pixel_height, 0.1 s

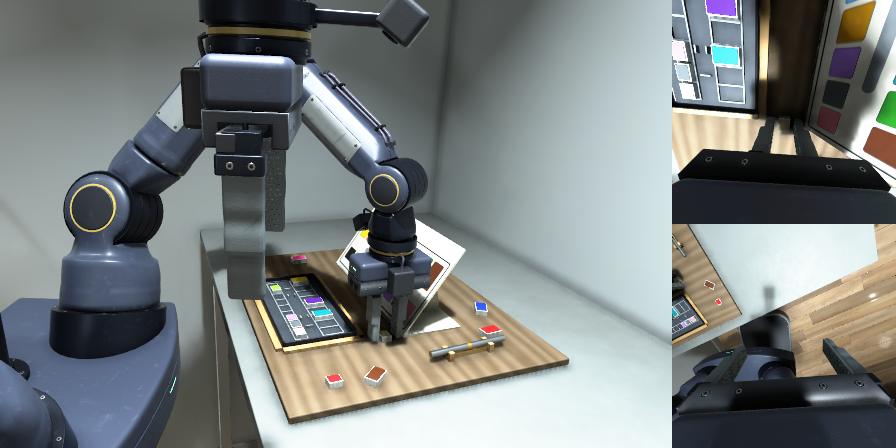R -47 118 317, 0 100 0, 1 0 -100, 110. L 87 377 650, 0 100 0, 94 0 35, 27. Base. Camera 406, 1 31 95, 100 -4 0

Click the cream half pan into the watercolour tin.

R261241287500500500500 L384329029500499500473 B500500500
